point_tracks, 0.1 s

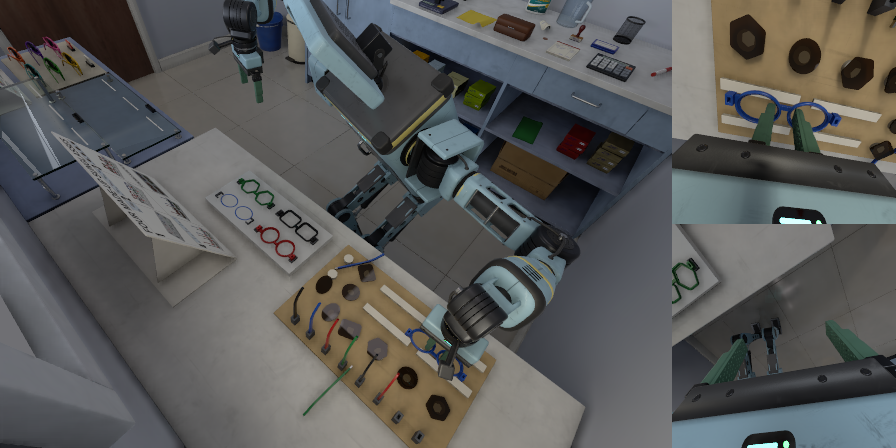R -263 -422 1036, -6 60 80, -52 -70 49, 110. L 217 270 711, -7 61 79, -74 -56 37, 25. Base. Camera 793, 6 -60 -80
0: (244.7, 48.4, 0.941)
1: (259.1, 98.5, 1.004)
2: (242.7, 77.4, 1.068)
10: (456.3, 329.6, 0.616)
11: (427.4, 342.0, 0.719)
12: (445.4, 356.9, 0.703)
base: (0.000, 0.000, 0.000)

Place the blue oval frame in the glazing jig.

0: (244.5, 48.5, 0.941)
1: (259.0, 98.6, 1.005)
2: (242.6, 77.5, 1.069)
10: (431.0, 311.9, 0.635)
11: (407.6, 326.9, 0.738)
12: (422.4, 339.2, 0.723)
